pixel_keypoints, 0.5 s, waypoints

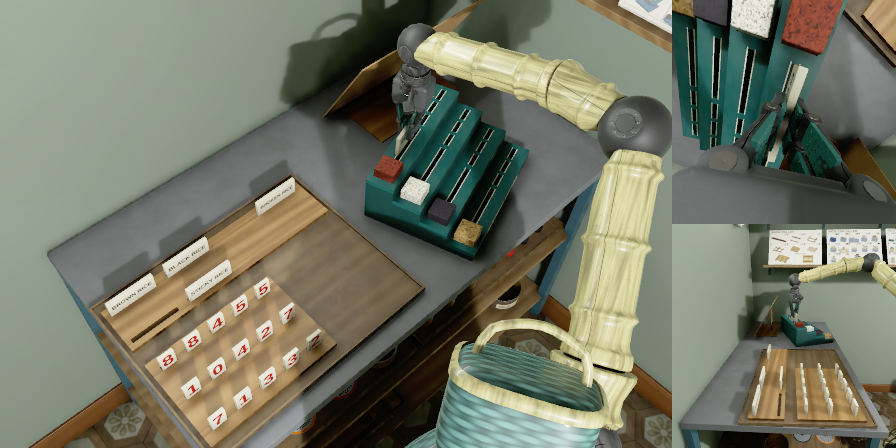R 167 -223 1608, 0 61 80, -87 -39 29, 8. Base. Camera 1337, 0 -60 -80

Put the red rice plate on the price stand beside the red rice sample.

R576298503575359504567355502 B500500500
